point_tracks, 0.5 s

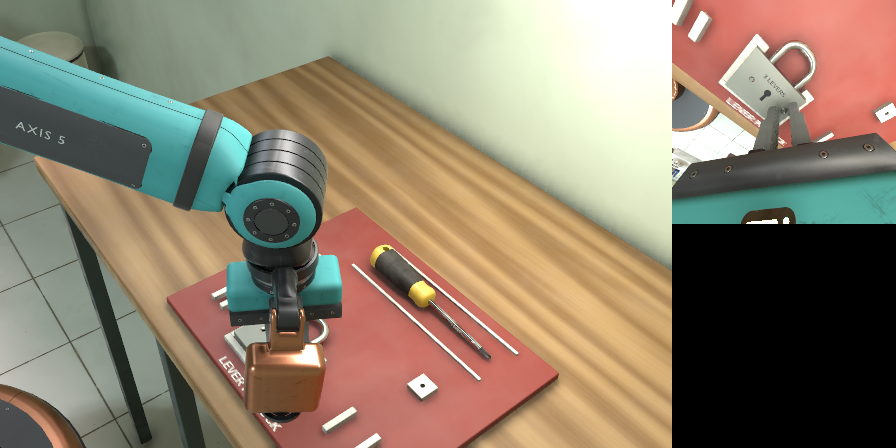R -52 140 763, 0 76 65, 99 -7 9, 15. Camera 641, 0 -76 -64
0: (282.4, 272.0, 0.686)
1: (271.3, 352.4, 0.762)
2: (303.7, 349.6, 0.765)

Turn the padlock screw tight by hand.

0: (282.4, 272.0, 0.686)
1: (283.3, 363.8, 0.750)
2: (292.1, 339.0, 0.777)
